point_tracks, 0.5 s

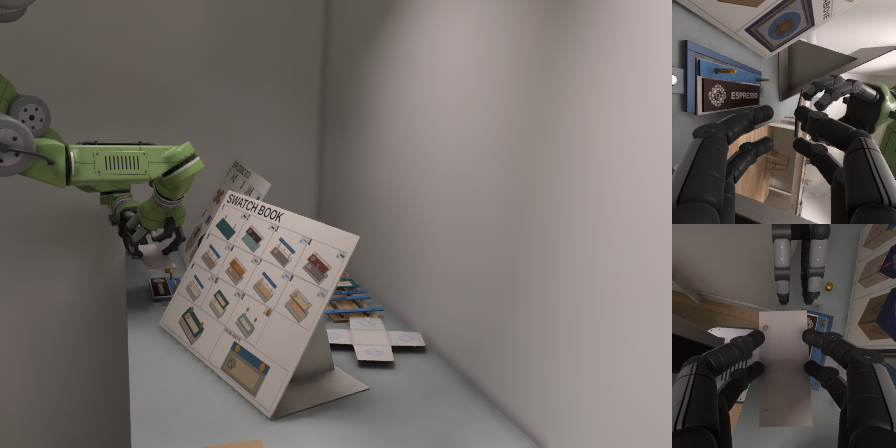R -402 45 1381, -40 63 66, 81 -8 58, 35, tips 18 -26 146, 18 26 147, -18 29 147, -18 -29 147. L -439 47 1468, 52 51 -69, 22 -85 -47, 19, tips 18 17 147, 18 -18 146, -18 -18 146, -18 18 146. Base. Camera 496, 6 -97 -22
0: (162.5, 208.2, 1.302)
1: (137.5, 245.3, 1.365)
2: (162.5, 242.6, 1.397)
3: (0.018, -0.026, 0.146)
4: (0.018, 0.026, 0.147)
5: (-0.018, 0.029, 0.147)
6: (-0.018, -0.029, 0.147)
10: (129.4, 217.1, 1.550)
11: (145.5, 236.2, 1.458)
12: (144.1, 250.5, 1.477)
13: (0.018, 0.017, 0.147)
14: (0.018, -0.018, 0.146)
15: (-0.018, -0.018, 0.146)
16: (-0.018, 0.018, 0.146)
base: (0.000, 0.000, 0.000)

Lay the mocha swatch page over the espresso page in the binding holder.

0: (162.6, 208.2, 1.302)
1: (137.3, 245.3, 1.365)
2: (162.5, 242.7, 1.398)
3: (0.018, -0.026, 0.147)
5: (-0.018, -0.005, 0.134)
6: (-0.018, 0.005, 0.134)
10: (121.9, 224.7, 1.540)
11: (138.7, 234.1, 1.443)
12: (138.3, 250.2, 1.456)
16: (-0.018, 0.017, 0.146)
